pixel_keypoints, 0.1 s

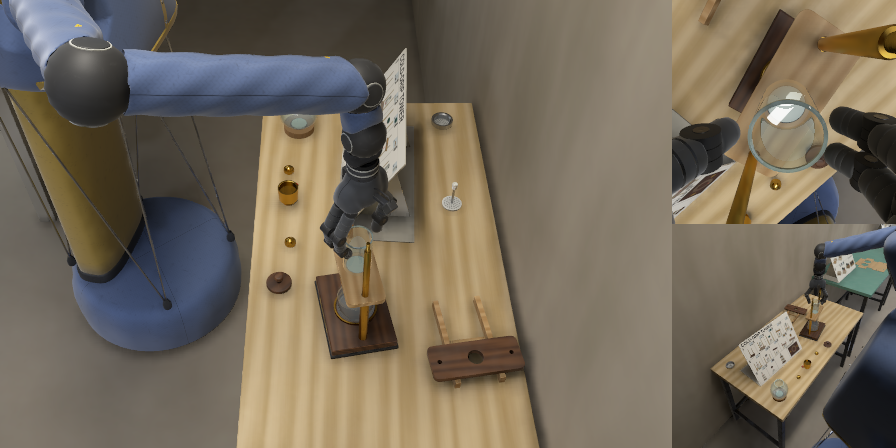R 46 21 1498, -1 66 75, -78 47 -41, 66, tips 0 -45 176, 15 43 178, -15 43 178. Base. Camera 1421, 1 -66 -75

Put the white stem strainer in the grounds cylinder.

R524434488541485486509514488t500504500i500496500m500496500 B500500500
